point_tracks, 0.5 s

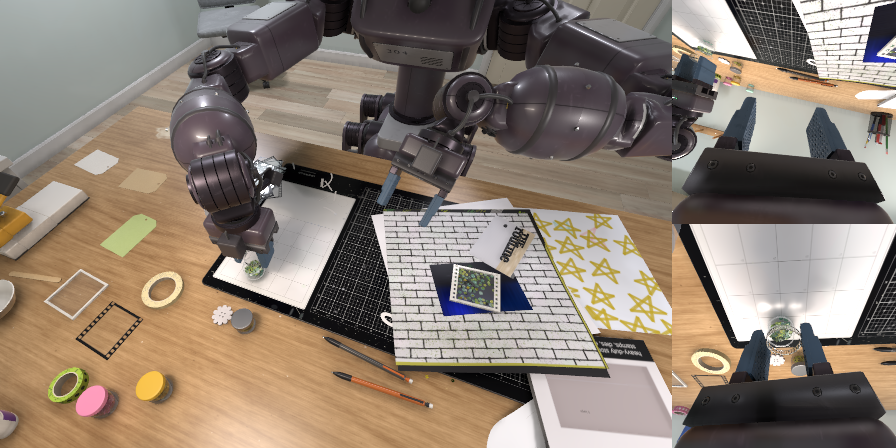R -144 51 548, 3 62 79, 97 16 -17, 38. L 109 -25 492, -43 88 20, 84 47 -27, 62. Camera 1272, -3 -62 -78
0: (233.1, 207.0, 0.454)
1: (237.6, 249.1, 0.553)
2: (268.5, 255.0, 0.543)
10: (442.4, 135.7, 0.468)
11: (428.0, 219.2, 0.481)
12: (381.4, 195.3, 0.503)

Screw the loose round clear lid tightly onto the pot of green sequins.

0: (228.9, 211.6, 0.451)
1: (236.5, 253.9, 0.549)
2: (262.3, 258.9, 0.541)
10: (399.1, 134.7, 0.537)
11: (373.4, 197.2, 0.498)
12: (335.8, 172.0, 0.531)
